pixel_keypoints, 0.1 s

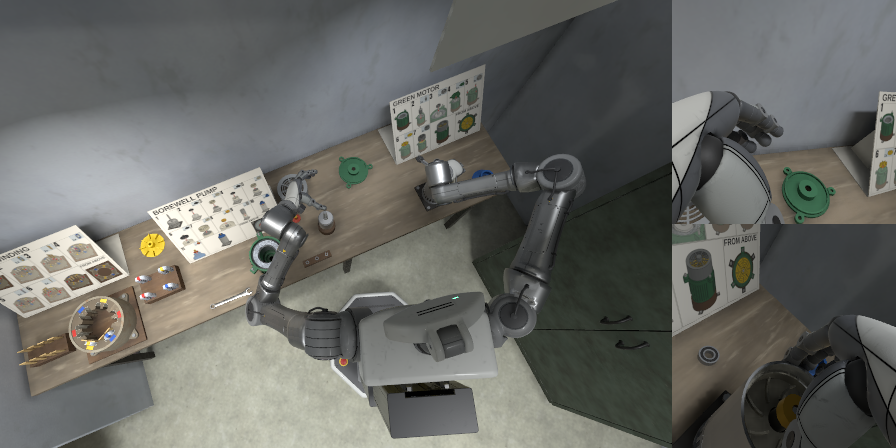R 411 -181 1369, 0 28 96, 82 -55 16, 92, tips 9 -6 134, 26 101 135, 7 104 135, -11 100 131. L -58 -118 1229, 73 -5 68, 32 91 -27, 104, tips 8 15 130, 25 -117 132, 7 -117 133, -12 -118 128. Base. Camera 1436, -1 -28 -96

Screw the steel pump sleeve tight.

R614409500593436502616422497t499525503i498484500m500489500r500494501 L454447499t500500499i500500500r500501500 B500500500
